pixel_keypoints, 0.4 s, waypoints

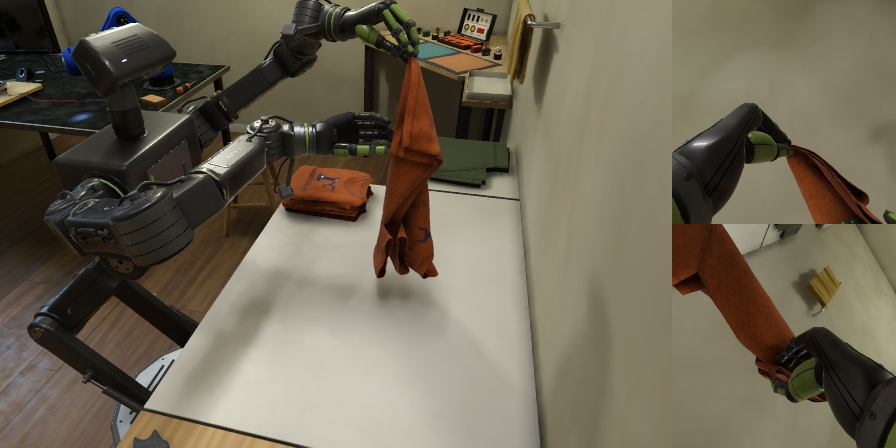R 93 -141 907, 89 17 -42, 45 -35 82, 25, tips 15 27 124, 21 67 125, 4 68 125, -12 68 122, -27 70 110. L 121 -295 849, 68 73 -7, -46 50 73, 0, tips 13 -39 126, 16 -54 126, 4 -50 127, -12 -47 122, -28 -49 109. Base. Camera 776, -2 -83 -56

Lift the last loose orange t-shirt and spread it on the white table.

R498377494551391490561382496t500499500i500501500m500500500r500500500l500500500 L522172500564251502573235498t504469488i503519493m501509495r500500500l500500500 B500500500
